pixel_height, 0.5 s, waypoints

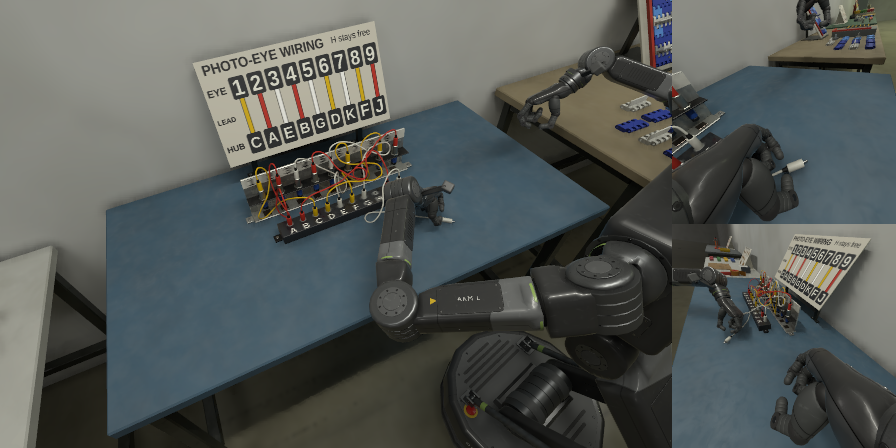R 548 622 907, -15 88 -45, -95 0 32, 9, tips 17 30 106, 18 64 107, 6 44 74, -10 40 66, -21 39 60. L 260 758 701, 45 88 -14, -32 1 -95, 13, tips 18 -28 106, 18 -66 108, 7 -44 74, -10 -40 66, -21 -39 59. Base. Camera 785, -4 74 67, 100 6 0

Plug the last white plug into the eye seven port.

R533129163t500500500i500499500m500500500r500500500l500500500 L445221000500500500499t500500500i500500500m500500499r500500499l500500500 B500500500
